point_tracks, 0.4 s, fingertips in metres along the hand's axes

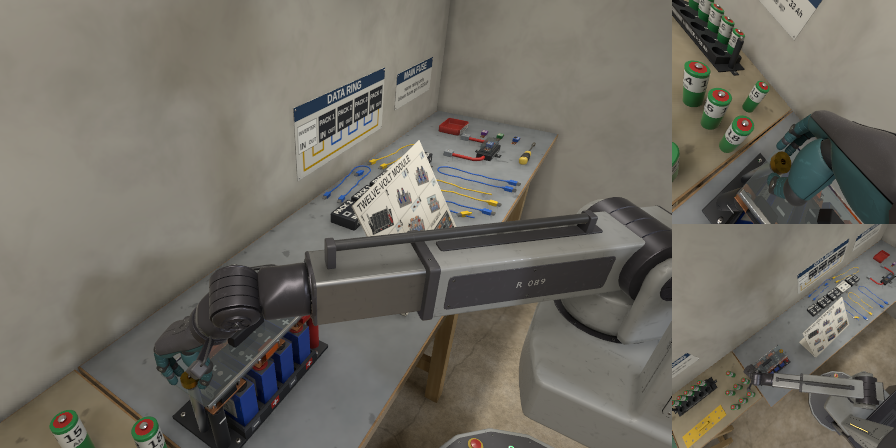R -243 254 723, 1 83 56, -95 -17 27, 34, tips 15 23 122, 24 72 123, 6 72 123, -8 30 74, -18 31 66. Base. Camera 762, 0 -83 -55
0: (171.1, 326.6, 0.655)
1: (201.7, 381.6, 0.715)
2: (173.5, 372.9, 0.730)
3 thumb: (0.015, 0.023, 0.122)
4 index: (0.024, 0.072, 0.123)
5 middle: (0.006, 0.072, 0.123)
6 ring: (-0.008, 0.030, 0.074)
7 little: (-0.018, 0.031, 0.066)
base: (0.000, 0.000, 0.000)

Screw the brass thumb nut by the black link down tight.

0: (172.8, 325.8, 0.656)
1: (204.7, 369.8, 0.734)
2: (171.3, 384.4, 0.711)
3 thumb: (0.015, 0.023, 0.121)
6 ring: (-0.008, 0.031, 0.077)
7 little: (-0.018, 0.032, 0.071)
